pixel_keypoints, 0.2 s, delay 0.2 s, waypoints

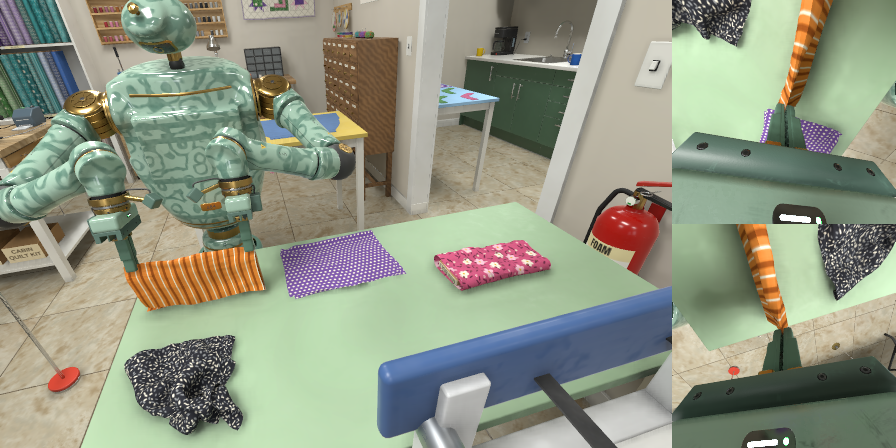R -429 86 695, 10 94 33, 22 30 -93, 2. L -196 47 740, 10 94 32, -23 -29 93, 2. Base. Camera 1338, -5 -86 -51

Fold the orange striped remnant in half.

R278478502298555505294563497 L402451502412526505412533496 B500499500
